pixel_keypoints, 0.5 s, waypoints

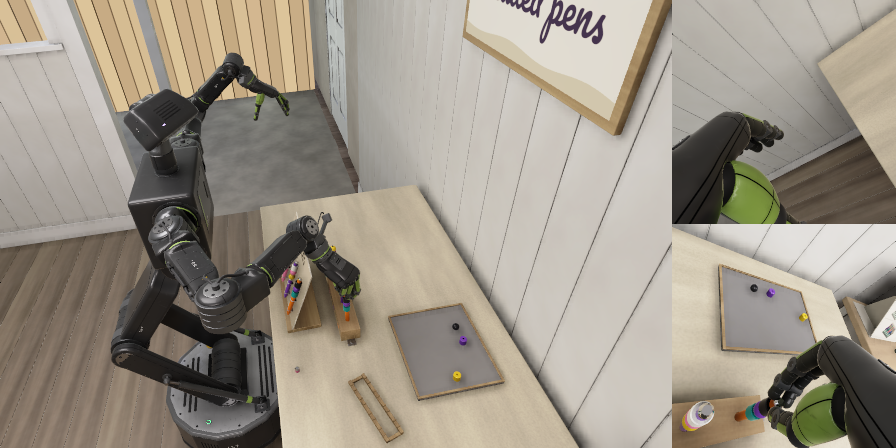R 27 185 1192, 4 78 62, 91 22 -34, 4, tips 14 35 124, 24 54 125, 6 54 125, -10 43 56, -22 42 51. L -242 -408 1653, 5 79 62, -96 21 -20, 96, tips 15 12 123, 21 -106 124, 4 -106 125, -13 -107 122, -28 -104 102. Base. Camera 1035, -5 -79 -62

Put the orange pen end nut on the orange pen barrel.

R508552501509598503510603499t502507498i499496499m500497498r500500500l501499500 L430289500t500500500 B500500500
